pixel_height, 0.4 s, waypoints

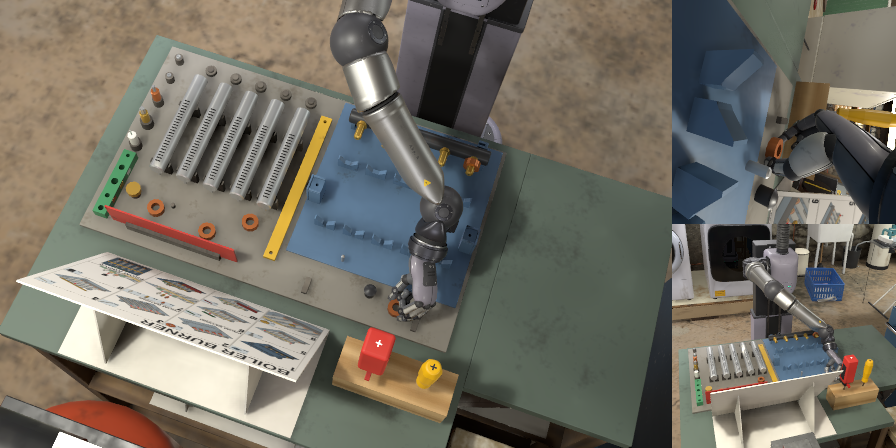R 143 1323 404, -58 79 -21, 34 0 -94, 14, tips 12 21 104, 13 57 106, 5 37 60, -9 34 53. Base. Camera 1344, 2 92 39, 100 -3 0

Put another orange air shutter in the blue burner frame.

R399303041500500500486t501514496i502484495m500500496r500500497
